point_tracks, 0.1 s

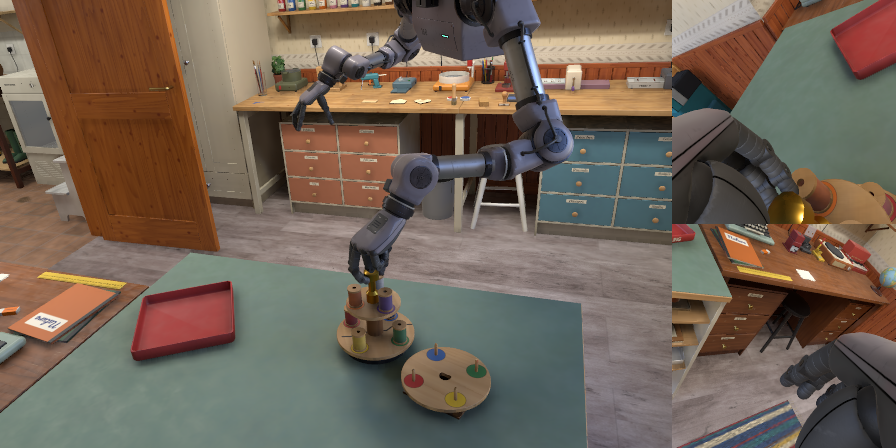R -72 -336 1764, 9 89 45, -95 21 -22, 96, tips 15 -12 123, 26 105 124, 5 106 125, -16 106 122, -40 102 103. L 73 101 1078, 9 88 46, 88 -29 37, 24, tips 14 -27 124, 22 -67 125, 5 -66 125, -11 -40 59, -27 -39 53. Base. Camera 763, -9 -89 -45
0: (309.6, 87.3, 1.710)
1: (330.0, 120.2, 1.777)
2: (296.9, 126.0, 1.751)
3: (0.015, -0.012, 0.123)
4: (0.026, 0.105, 0.124)
5: (0.005, 0.106, 0.125)
6: (-0.016, 0.106, 0.122)
7: (-0.040, 0.102, 0.103)
10: (366.8, 220.3, 1.023)
11: (379.8, 268.4, 1.086)
12: (361.3, 275.4, 1.070)
13: (0.014, -0.027, 0.124)
14: (0.022, -0.067, 0.125)
15: (0.005, -0.066, 0.125)
16: (-0.011, -0.040, 0.059)
17: (-0.027, -0.039, 0.053)
base: (0.000, 0.000, 0.000)

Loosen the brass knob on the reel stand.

0: (309.5, 87.3, 1.710)
1: (329.9, 120.3, 1.777)
2: (296.8, 126.0, 1.751)
10: (366.5, 220.2, 1.023)
11: (374.0, 268.7, 1.088)
12: (366.4, 275.6, 1.067)
13: (0.017, -0.046, 0.118)
14: (0.021, -0.057, 0.122)
15: (0.005, -0.057, 0.121)
16: (-0.011, -0.041, 0.058)
17: (-0.027, -0.039, 0.052)
